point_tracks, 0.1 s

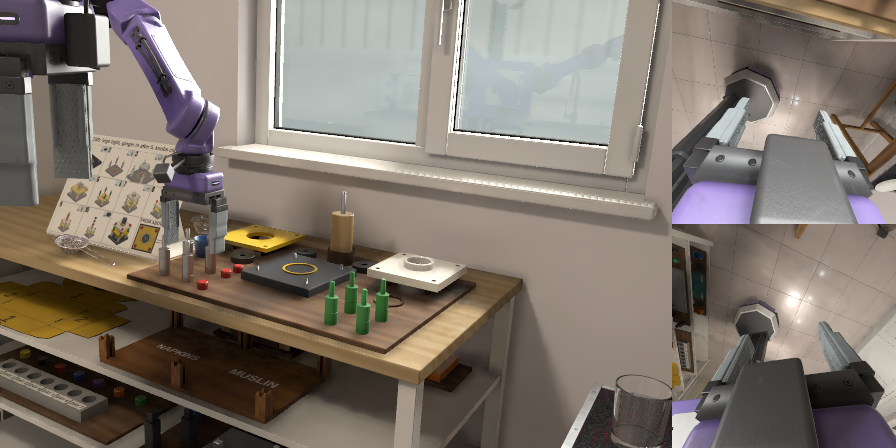R -213 -37 500, -4 97 24, 0 24 -97, 94. L -246 29 1176, -4 97 25, 86 16 -49, 94. Base. Camera 515, 4 -97 -24
0: (34.3, 2.0, 0.471)
1: (74.2, 161.0, 0.556)
2: (9.8, 187.9, 0.445)
10: (192.3, 171.1, 1.147)
11: (218.4, 245.4, 1.149)
12: (168.4, 234.0, 1.204)
base: (0.000, 0.000, 0.000)

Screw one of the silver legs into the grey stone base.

0: (41.9, 4.1, 0.473)
1: (79.8, 162.4, 0.557)
2: (17.0, 189.2, 0.447)
10: (194.4, 172.0, 1.149)
11: (220.1, 246.3, 1.151)
12: (170.2, 234.6, 1.206)
base: (0.027, 0.001, 0.068)
